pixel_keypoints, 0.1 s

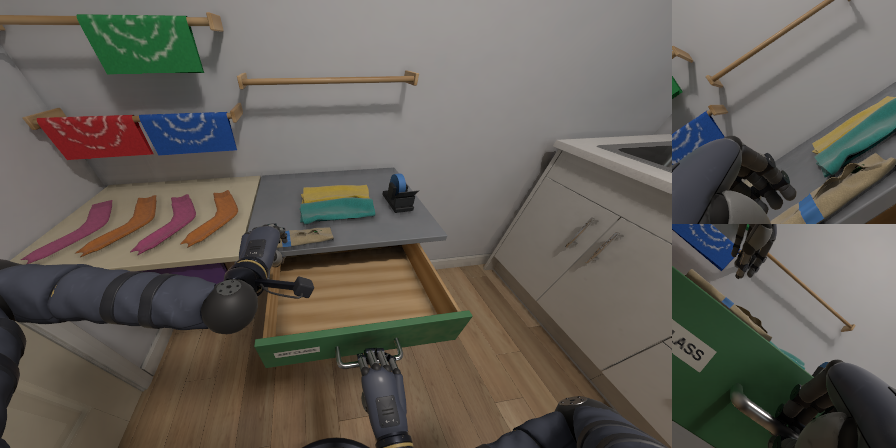R 61 305 494, -10 3 99, -10 -100 2, 0, tips 15 42 124, 20 55 125, 5 53 125, -13 58 121, -29 58 110. L -129 57 533, 6 22 97, 6 97 -22, 24, tips 15 -27 125, 21 -66 125, 4 -66 125, -12 -66 122, -27 -68 109. Base. Head 0 39. Camera 1257, 0 -78 -63

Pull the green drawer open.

R544776484528719487527702488t502518493i499490496m500495497r500497499l501494499 L426523499t500501500i500500500m500500500l500500500 B500500500
